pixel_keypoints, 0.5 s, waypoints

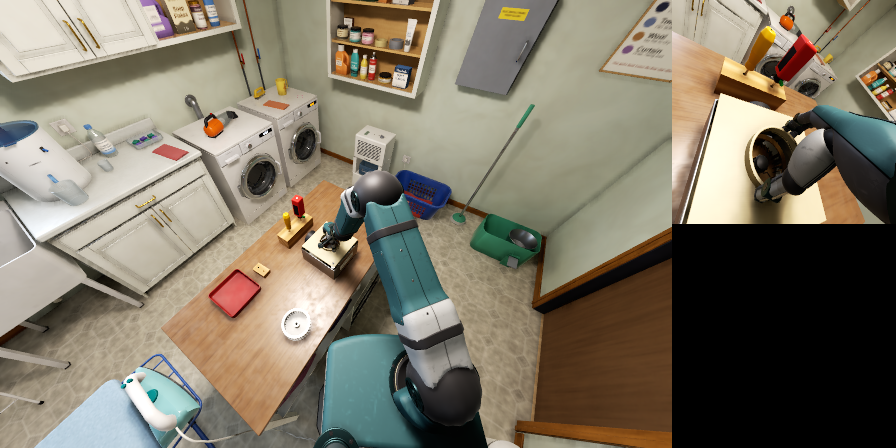R -26 74 1006, 0 63 78, -33 -73 59, 86, tips 15 -4 124, 24 98 125, 6 98 125. Base. Camera 955, 0 -63 -78

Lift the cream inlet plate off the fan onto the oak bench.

R493495490496533495490509487t502534499i498481501m500484500 B500500500
